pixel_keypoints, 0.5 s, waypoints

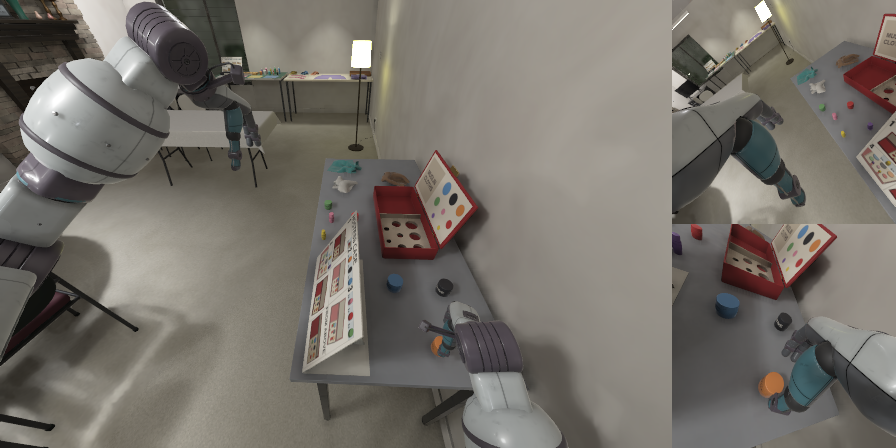R 310 312 627, 0 75 66, 54 -56 63, 76, tips 22 10 153, 30 107 155, 6 106 155. L -236 -192 587, 0 75 66, -5 66 -75, 119, tips 21 13 152, 30 -130 154, 6 -130 154. Base. Head 3 41. Camera 741, 0 -75 -66

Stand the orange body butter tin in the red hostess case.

R625635505605688509613647500t500503500i500498500m500497500 L396314500
